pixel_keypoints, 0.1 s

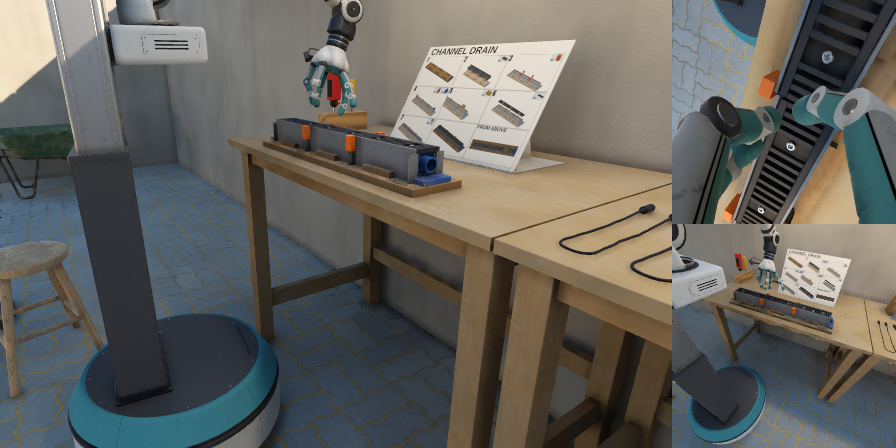R -46 -342 1236, -31 94 13, 95 31 1, 123, tips 0 -16 147, 23 -8 147, 44 61 147, -68 95 130, -23 -7 147. Base. Camera 1100, -1 -94 -34

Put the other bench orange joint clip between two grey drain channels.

R496259502458311502507334502t500500500i501500501m500500500r499501500l500500501 B500500500
